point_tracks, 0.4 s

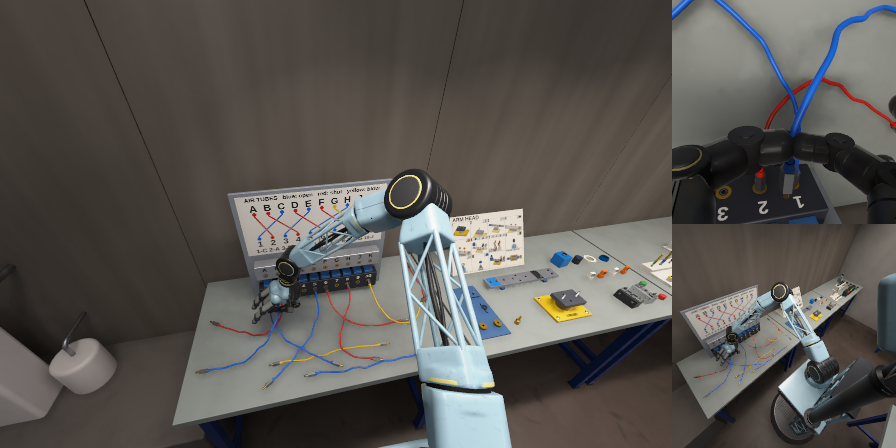R -217 337 1027, -26 78 57, -93 -5 -36, 0, tips 0 -4 157, 30 94 176, 0 14 158, -30 94 176. Base. Head -9 36. Camera 1004, 0 -81 -58
0: (283.9, 290.2, 0.958)
1: (281.8, 309.5, 1.031)
2: (276.6, 309.8, 1.024)
3: (0.000, -0.004, 0.157)
4: (0.030, 0.094, 0.176)
5: (0.000, 0.014, 0.158)
6: (-0.030, 0.094, 0.176)
base: (0.000, 0.000, 0.000)
head: (-0.151, 0.621)

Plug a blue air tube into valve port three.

0: (297.6, 290.3, 1.031)
1: (294.7, 308.1, 1.104)
2: (290.0, 308.3, 1.097)
3: (0.000, 0.011, 0.146)
5: (0.000, -0.010, 0.144)
head: (-0.154, 0.622)
